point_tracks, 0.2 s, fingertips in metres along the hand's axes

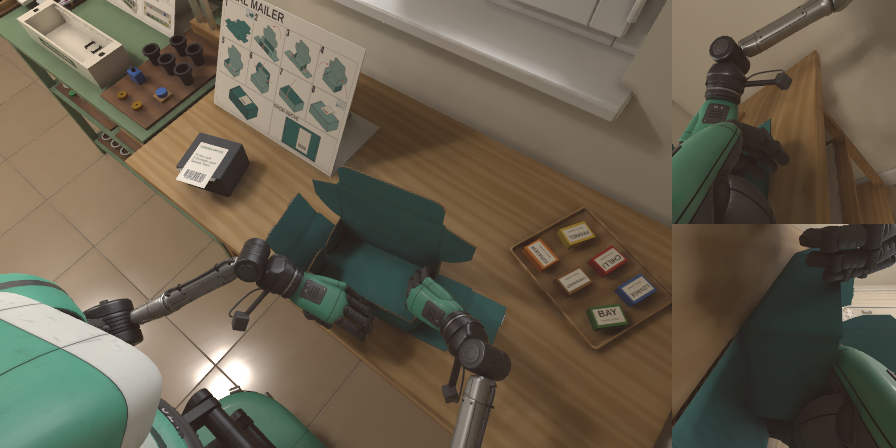R 186 128 893, 31 -28 91, -91 -37 19, 0, tips 15 41 124, 21 53 124, 4 54 125, -13 55 122, -28 57 109. L 16 197 854, 41 57 71, -82 -12 56, 63, tips 15 -8 124, 21 -86 125, 4 -86 125, -13 -86 122, -28 -89 109. Base. Camera 870, -9 -50 -86
0: (421.7, 316.3, 0.784)
1: (434.6, 290.0, 0.892)
2: (425.0, 286.0, 0.895)
3 thumb: (0.015, 0.041, 0.124)
4 index: (0.021, 0.053, 0.124)
5 middle: (0.004, 0.054, 0.125)
6 ring: (-0.013, 0.055, 0.122)
7 little: (-0.028, 0.057, 0.109)
10: (315.4, 299.1, 0.769)
11: (325.5, 322.6, 0.877)
12: (362.1, 333.6, 0.831)
13 thumb: (0.015, -0.008, 0.124)
14 index: (0.021, -0.086, 0.125)
15 middle: (0.004, -0.086, 0.125)
16 ring: (-0.013, -0.086, 0.122)
17 little: (-0.028, -0.089, 0.109)
base: (0.000, 0.000, 0.000)

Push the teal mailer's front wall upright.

0: (421.7, 317.1, 0.786)
1: (434.7, 290.7, 0.894)
2: (425.0, 286.7, 0.897)
3 thumb: (0.019, 0.059, 0.117)
4 index: (0.020, 0.043, 0.120)
5 middle: (0.005, 0.047, 0.121)
6 ring: (-0.012, 0.053, 0.121)
7 little: (-0.028, 0.056, 0.108)
10: (315.3, 300.3, 0.768)
11: (325.4, 323.8, 0.877)
12: (362.1, 334.8, 0.830)
13 thumb: (0.015, -0.007, 0.125)
14 index: (0.021, -0.086, 0.126)
